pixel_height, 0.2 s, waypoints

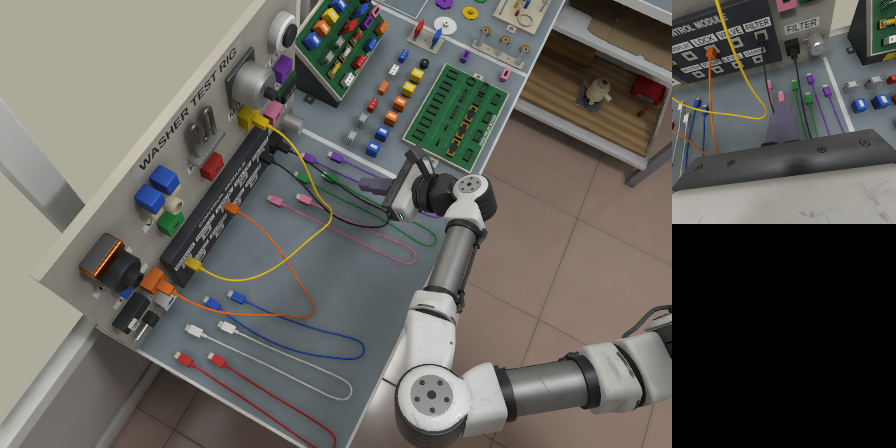R 141 934 478, -73 57 38, 46 0 89, 0. Camera 1095, 8 92 39, 100 -9 0

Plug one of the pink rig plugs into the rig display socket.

R359184151500501500527
